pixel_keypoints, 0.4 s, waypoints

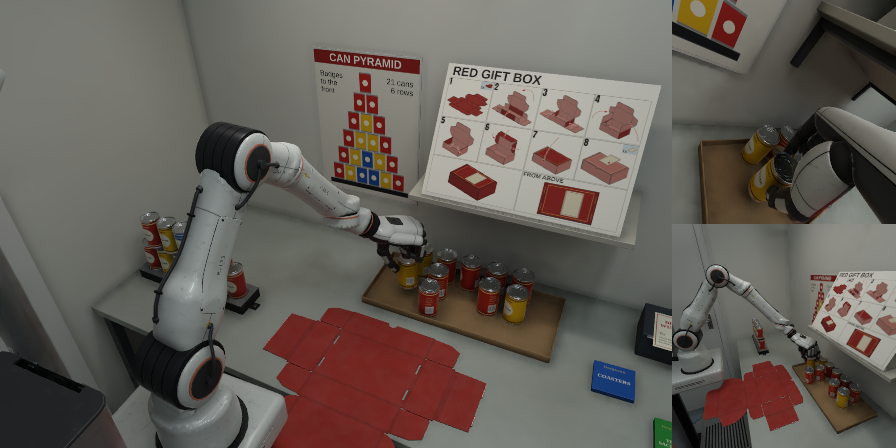R 190 101 1403, 24 75 61, 92 -38 10, 28, tips 22 33 176, 21 101 177, 9 64 89, -14 60 80, -31 60 72. Base. Camera 1011, -6 -81 -58

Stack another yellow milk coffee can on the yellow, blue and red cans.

R508468453513525457523514461t503531492i504470491m500500500r500500500l501500500
